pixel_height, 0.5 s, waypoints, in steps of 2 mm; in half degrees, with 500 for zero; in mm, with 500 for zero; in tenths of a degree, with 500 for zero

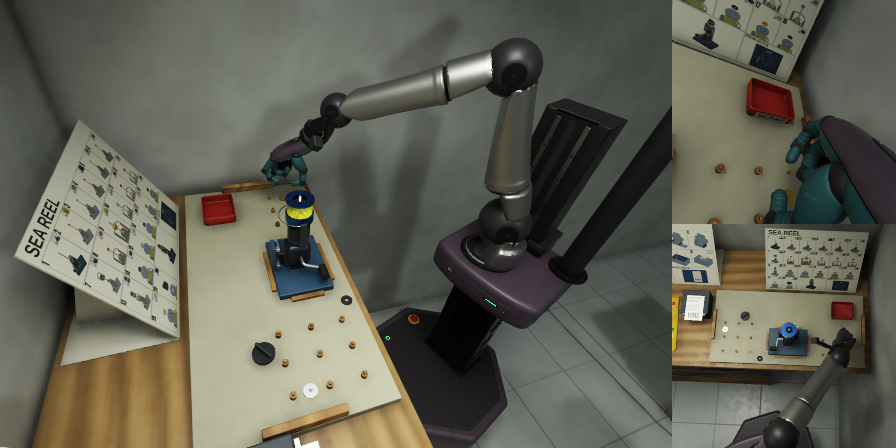R -84 514 755, 0 100 -3, -99 0 13, 18, tips 17 24 106, 17 70 107, 7 43 74, -10 40 66, -21 39 60. Base. Camera 1484, 6 64 77, 100 -9 0

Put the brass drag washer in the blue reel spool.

R281195444500526500499t500501500i500499500m500500500r500500500l500500500 B500500500
